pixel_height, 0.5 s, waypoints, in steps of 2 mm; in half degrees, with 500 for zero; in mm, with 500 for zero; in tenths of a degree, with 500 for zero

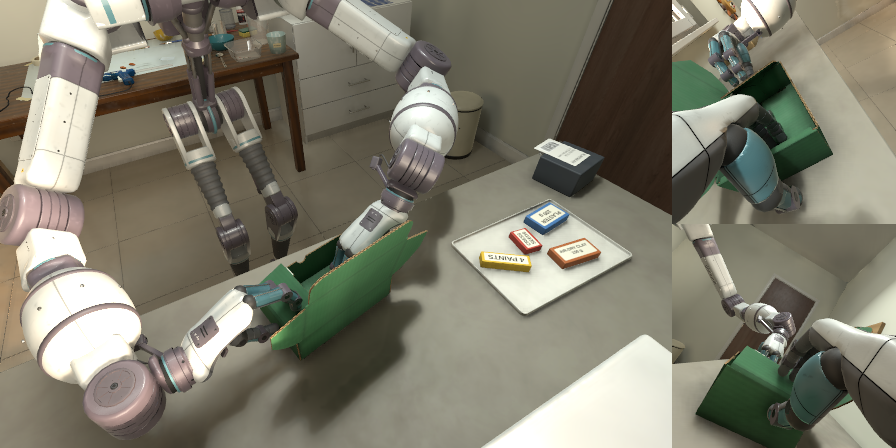R -126 556 360, 62 64 46, 51 -77 38, 45, tips 21 21 153, 29 85 155, 6 87 154. L 23 619 501, -2 100 -3, 75 3 66, 73, tips 21 -11 153, 30 -105 155, 6 -104 154. Base. Camera 1420, -3 69 72, 100 5 0

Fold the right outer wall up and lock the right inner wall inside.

R283317422474500535491t501508499i501493499m500495499 L360271397503500498499t500499500i500504500m500498501 B501501500
